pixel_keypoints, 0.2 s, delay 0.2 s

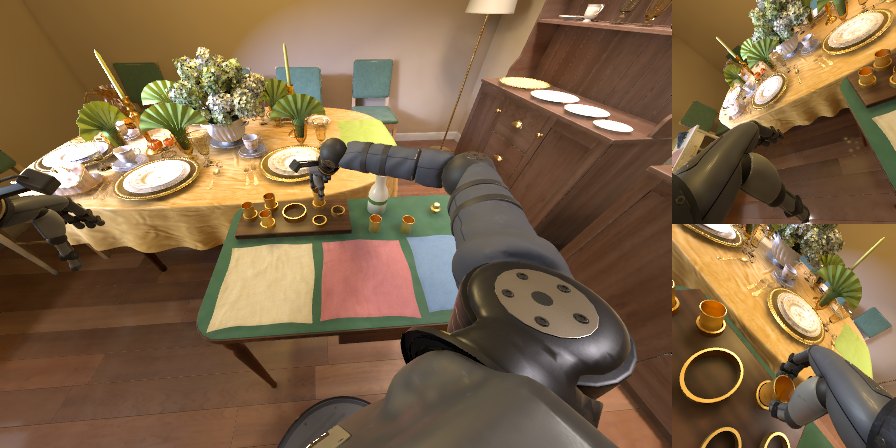R -61 -109 778, 0 71 70, -39 -65 65, 30, tips 16 23 124, 24 68 125, 6 68 125, -10 42 56, -22 41 51. L -489 34 438, 0 71 71, 39 65 -65, 96, tips 15 12 123, 21 -106 124, 4 -106 125, -13 -107 122, -28 -104 102. Base. Head -38 45. Camera 1357, 0 -71 -71

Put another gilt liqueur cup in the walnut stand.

R480410514483460519480452506t503518496i499491498m500492497r500500500l500500500 L191450500 B500500500
